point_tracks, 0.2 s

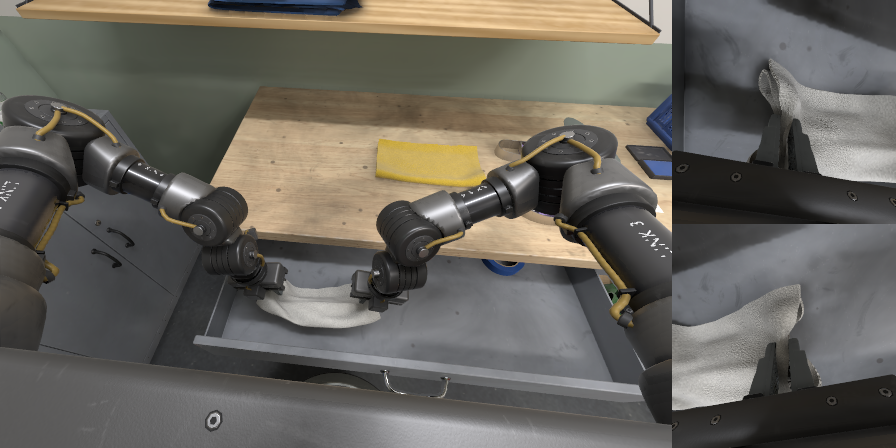R 74 177 646, -16 47 87, 98 19 8, 13. L -147 159 658, 19 50 85, 98 -3 -20, 11. Base. Head 6 54. Camera 713, 0 -58 -81
0: (381.7, 283.6, 0.542)
1: (359.4, 296.8, 0.644)
2: (372.8, 299.0, 0.647)
10: (252.2, 271.4, 0.557)
11: (280.2, 289.0, 0.655)
12: (268.3, 288.8, 0.661)
base: (0.000, 0.000, 0.000)
head: (0.100, 0.949)

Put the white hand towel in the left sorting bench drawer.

0: (381.5, 284.4, 0.546)
1: (360.8, 297.5, 0.649)
2: (371.5, 299.3, 0.651)
10: (252.3, 272.4, 0.561)
11: (279.0, 289.7, 0.660)
12: (269.2, 289.4, 0.665)
